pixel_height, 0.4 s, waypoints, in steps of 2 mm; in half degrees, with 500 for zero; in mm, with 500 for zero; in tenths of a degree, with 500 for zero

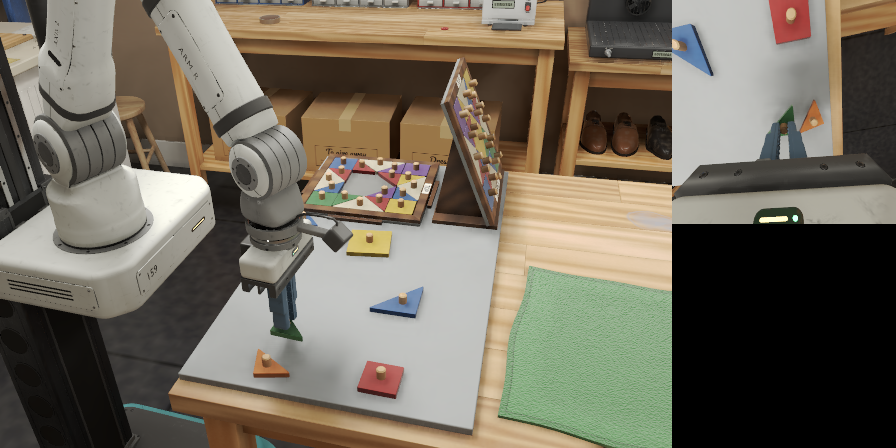R -92 539 660, 0 100 0, -38 0 -93, 11. Base. Camera 1504, -2 52 85, 100 5 0

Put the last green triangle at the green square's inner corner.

R313237493500498499489 B500500500
